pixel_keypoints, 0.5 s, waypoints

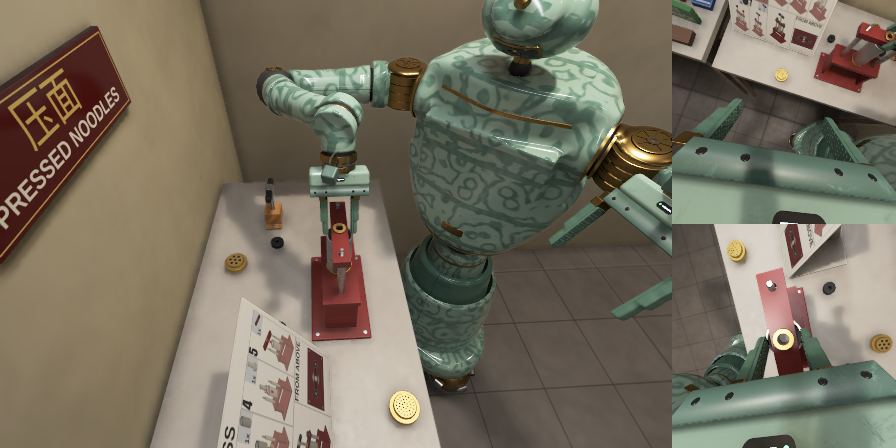R 7 6 682, 2 91 41, -100 4 -4, 45. L 331 62 440, -52 68 51, -16 -67 73, 110. Base. Camera 734, 0 -70 -71

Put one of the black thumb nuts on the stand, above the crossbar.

R479384503493473503462470504 L846472499 B500500500
